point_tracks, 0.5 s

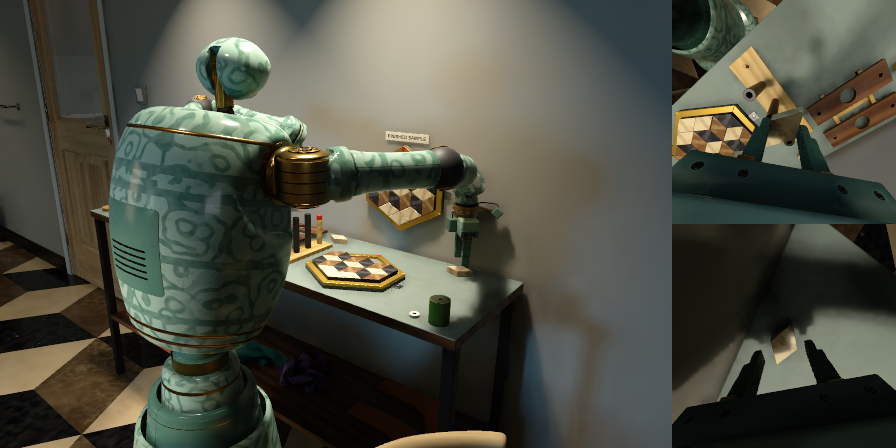R 347 92 1400, -1 96 29, 3 29 -96, 56. L -130 -67 1524, -1 96 29, -2 -29 96, 37. Base. Camera 1305, 0 -96 -29
0: (464.1, 214.4, 1.366)
1: (456.8, 251.4, 1.437)
2: (464.3, 261.1, 1.364)
10: (291.1, 161.1, 1.489)
11: (292.5, 198.3, 1.552)
12: (291.3, 203.1, 1.497)
base: (0.000, 0.000, 0.000)

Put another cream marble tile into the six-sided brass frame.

0: (464.0, 214.1, 1.365)
1: (456.7, 251.2, 1.437)
2: (464.2, 260.9, 1.364)
10: (330.0, 165.0, 1.444)
11: (330.7, 203.5, 1.503)
12: (329.6, 207.9, 1.456)
